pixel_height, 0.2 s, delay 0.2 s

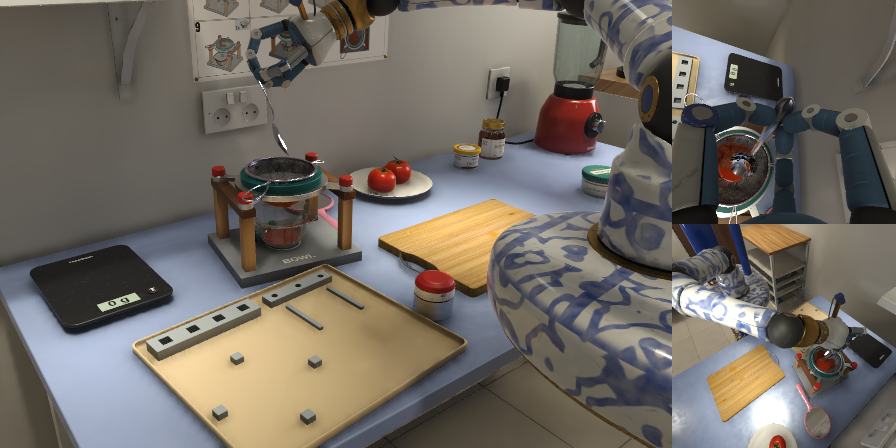R -132 196 1009, -82 49 -29, -34 -1 94, 8, tips 0 -17 133, 5 5 131, -10 6 131. Base. Camera 526, 1 42 91, 100 -1 0

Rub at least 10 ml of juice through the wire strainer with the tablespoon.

R246107275498505502492t500503498i499497498m501499499 B500500500
